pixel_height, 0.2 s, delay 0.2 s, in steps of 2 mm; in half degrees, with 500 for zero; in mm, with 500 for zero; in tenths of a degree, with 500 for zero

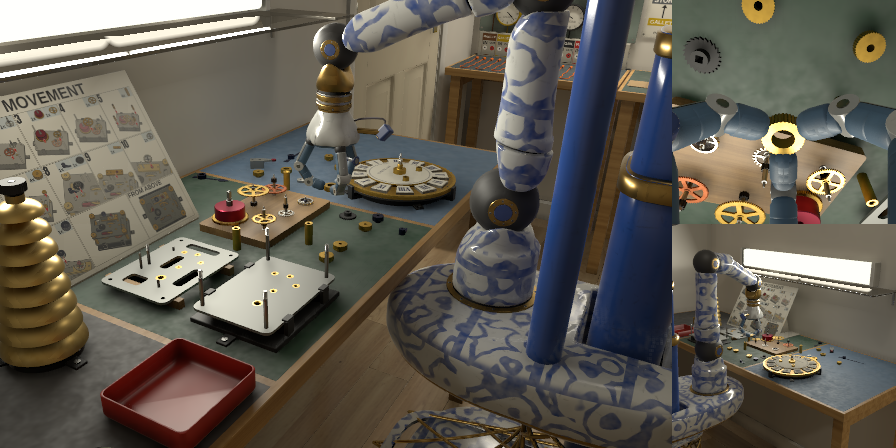R -1 408 1039, -1 100 1, -65 0 -76, 20, tips 0 -19 131, 15 9 132, -16 9 131. Base. Camera 1269, 1 41 91, 100 -2 0

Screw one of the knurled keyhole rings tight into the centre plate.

R373177428501490500485t500505497i493496496m508496496 B500500500
